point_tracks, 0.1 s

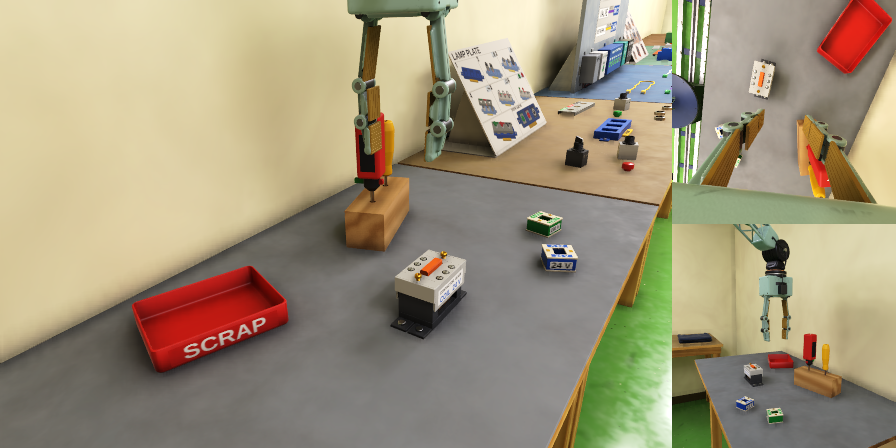R 92 -119 677, 5 90 42, -85 -18 49, 78. Base. Camera 393, -6 -91 -41
0: (401.6, 47.0, 0.626)
1: (434.5, 141.5, 0.653)
2: (369.9, 134.7, 0.701)
base: (0.000, 0.000, 0.000)

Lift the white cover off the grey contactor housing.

0: (414.0, 74.7, 0.602)
1: (447.7, 172.3, 0.624)
2: (381.2, 162.8, 0.677)
